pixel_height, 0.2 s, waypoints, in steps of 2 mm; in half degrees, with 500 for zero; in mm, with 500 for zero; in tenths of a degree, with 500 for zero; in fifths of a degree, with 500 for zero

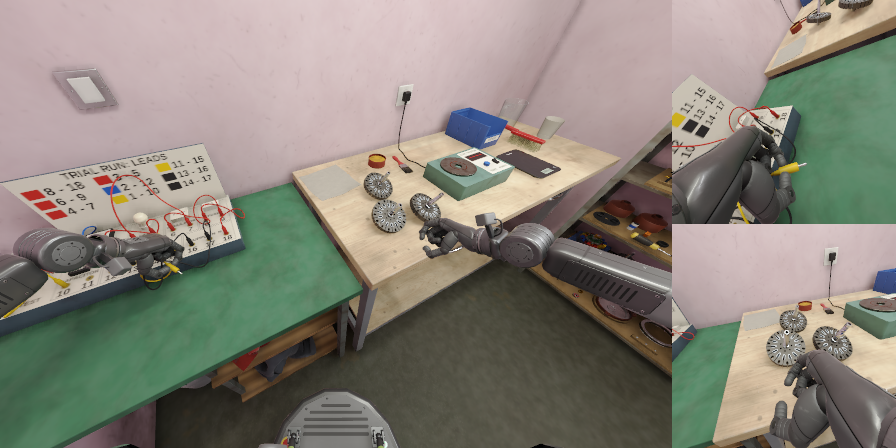R 229 469 386, -67 74 2, 3 0 100, 12, tips 17 28 106, 18 66 108, 6 43 74, -10 40 66, -22 39 60. L -428 497 332, 0 100 0, -34 0 -94, 1, tips 18 -35 106, 19 -56 108, 7 -45 63, -10 -42 56, -22 -42 51. Base. Head 0 45. Camera 1460, 0 71 70, 100 0 0

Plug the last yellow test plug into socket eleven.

R420244495500500500499t500500500i499500500m499500500r500500501l500500499 L150270486507508519499t501490495i501509495m500501500r500500500l501501501 B500500500 E500500
